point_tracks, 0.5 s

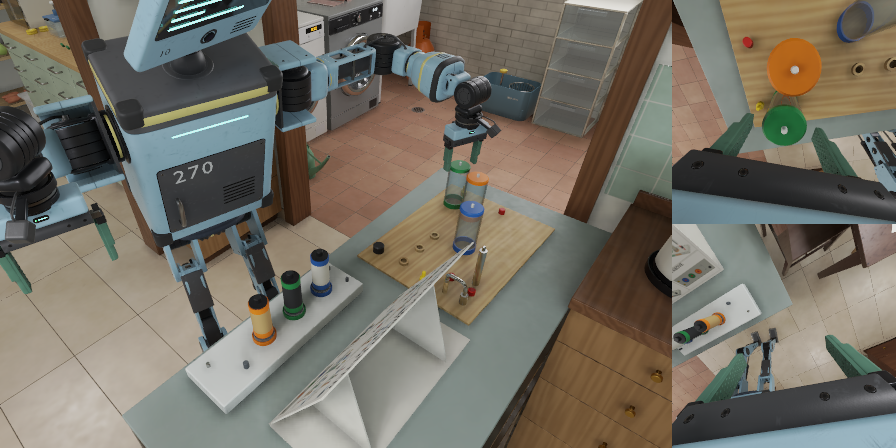R -399 64 676, 2 78 63, -83 37 -43, 110. L 355 -175 1284, 2 78 63, -91 28 -31, 82. Base. Camera 1650, -2 -78 -63
0: (33.3, 201.1, 0.601)
1: (113.6, 248.9, 0.704)
2: (20.0, 284.2, 0.648)
10: (466.2, 123.1, 1.209)
11: (444.6, 166.0, 1.268)
12: (474.1, 157.6, 1.300)
base: (0.000, 0.000, 0.000)

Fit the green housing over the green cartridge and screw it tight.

0: (33.3, 201.2, 0.601)
1: (113.6, 249.0, 0.704)
2: (19.9, 284.3, 0.648)
10: (464.7, 131.6, 1.225)
11: (443.4, 173.6, 1.284)
12: (472.6, 165.1, 1.316)
